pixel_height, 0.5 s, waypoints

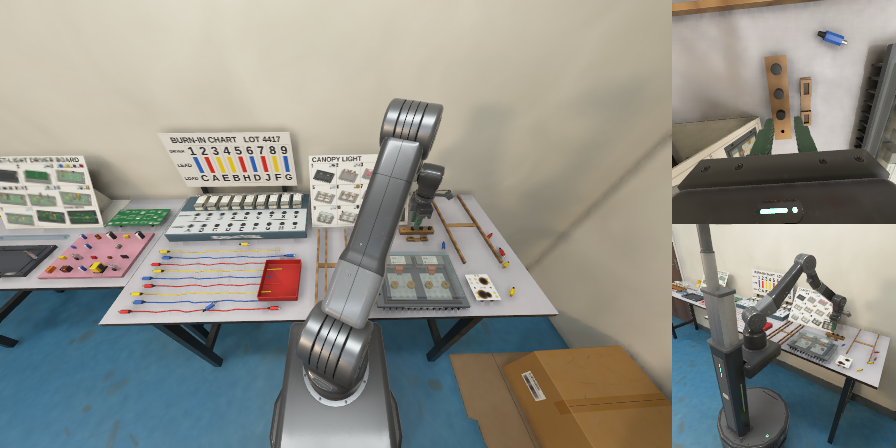R 324 646 654, 0 100 0, 3 0 -100, 28. Base. Head 0 45. Camera 709, 0 71 71, 100 0 0

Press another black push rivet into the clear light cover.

R412226031 B500500500
